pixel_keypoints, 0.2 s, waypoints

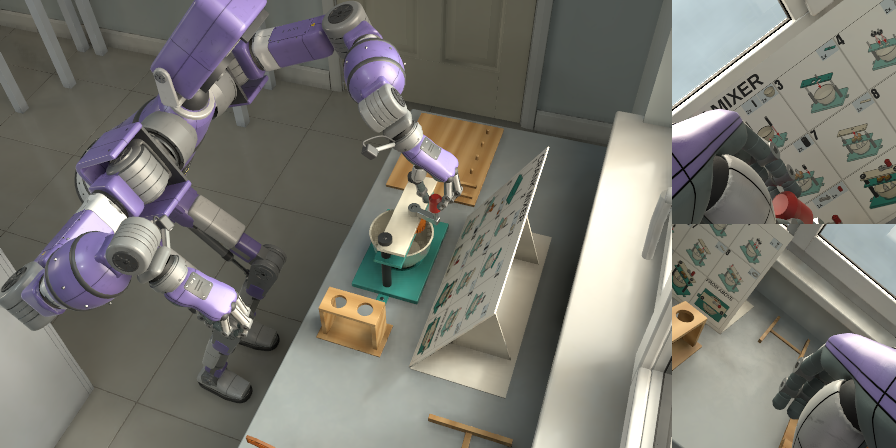R -191 170 1255, 8 66 75, 95 18 -26, 40, tips 15 19 124, 23 74 125, 6 74 125, -10 40 66. L 195 -48 1443, 10 66 74, -92 -22 33, 16, tips 15 -29 124, 24 -60 126, 6 -61 125, -10 -42 56. Base. Camera 1287, -8 -66 -75

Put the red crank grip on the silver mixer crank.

R374584500371642501405654499t500500499i500500500m500500500r500500500 L598399503592463501602467505t502484495i499509498m500508497r500500501 B500500500
